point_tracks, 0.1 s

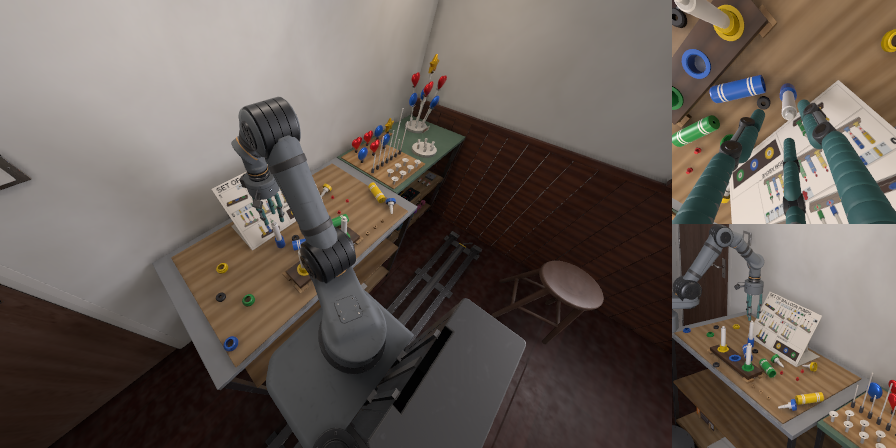R -237 -26 853, 1 63 77, -72 54 -44, 50. Base. Camera 848, 0 -63 -78
0: (264.7, 192.8, 0.760)
1: (280.3, 211.2, 0.868)
2: (264.8, 221.0, 0.837)
base: (0.000, 0.000, 0.000)

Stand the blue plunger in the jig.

0: (262.6, 192.8, 0.760)
1: (278.2, 211.2, 0.868)
2: (262.6, 221.0, 0.837)
